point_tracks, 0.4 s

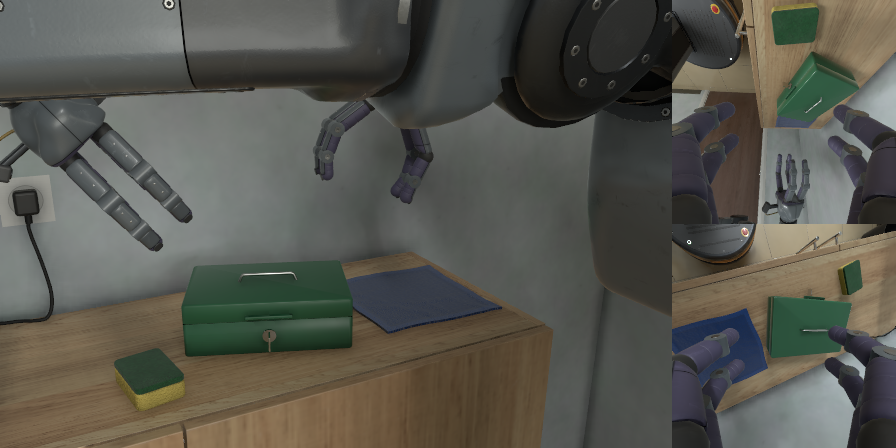R 43 -69 924, -31 93 18, -93 -25 -29, 109, tips 22 -64 176, 22 64 176, -22 64 176, -22 -64 176. L -225 -21 727, 50 65 57, -52 -29 80, 120, tips 22 70 176, 22 -69 176, -22 -69 176, -22 69 176. Camera 450, 0 -96 -29
0: (389.4, 100.0, 0.902)
1: (401.9, 188.5, 0.943)
2: (324.0, 165.6, 0.906)
3: (0.022, -0.064, 0.176)
4: (0.022, 0.064, 0.176)
5: (-0.022, 0.064, 0.176)
6: (-0.022, -0.064, 0.176)
10: (69.5, 131.0, 0.658)
11: (130.2, 190.6, 0.783)
12: (163.1, 222.7, 0.671)
13: (0.022, 0.070, 0.176)
14: (0.022, -0.069, 0.176)
15: (-0.022, -0.069, 0.176)
16: (-0.022, 0.069, 0.176)

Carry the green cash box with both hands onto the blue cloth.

0: (378.3, 119.7, 0.917)
1: (386.7, 207.5, 0.953)
2: (309.9, 179.9, 0.920)
10: (85.8, 161.1, 0.708)
11: (137.5, 215.5, 0.831)
12: (190.2, 225.1, 0.730)
13: (0.022, 0.069, 0.177)
14: (0.022, -0.070, 0.176)
15: (-0.022, -0.070, 0.176)
16: (-0.022, 0.070, 0.176)
